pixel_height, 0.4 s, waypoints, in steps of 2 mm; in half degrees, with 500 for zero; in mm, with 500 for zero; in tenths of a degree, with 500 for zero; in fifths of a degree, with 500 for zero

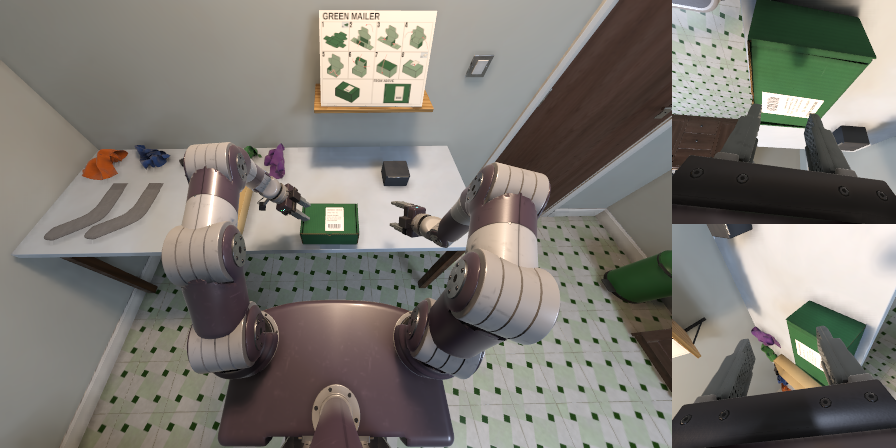R 216 664 471, -38 60 71, 1 77 -64, 70. L -115 688 500, 56 83 7, 0 -8 100, 50. Base. Head 0 57. Camera 1649, 0 84 54, 100 0 0

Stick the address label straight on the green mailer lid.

R394213492 L276207496507501503512 E501500
